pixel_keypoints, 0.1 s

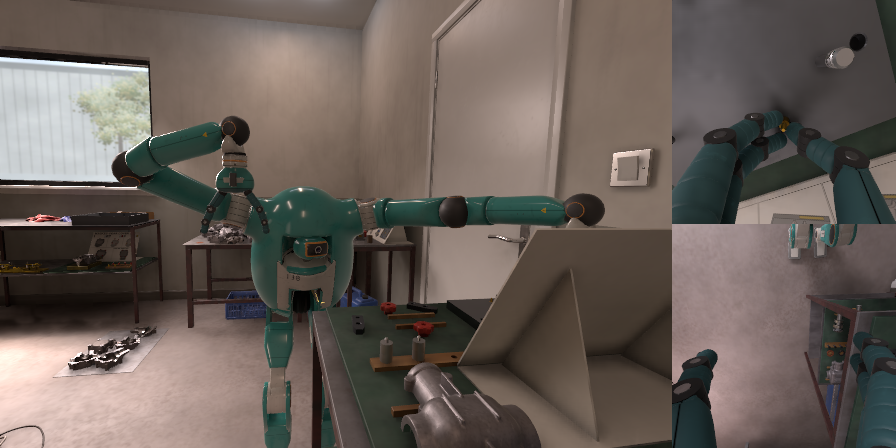R -250 8 786, -2 99 10, 98 0 18, 126, tips 0 -75 146, 12 74 147, -12 74 147. L 502 203 697, -7 99 15, 93 12 -35, 0, tips 0 10 146, 12 -9 148, -12 -4 146. Base. Camera 1178, 2 -99 -10

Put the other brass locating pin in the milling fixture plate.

R399431500 L734556499729636499719633499t500496498i500506498m500500500 B500500500
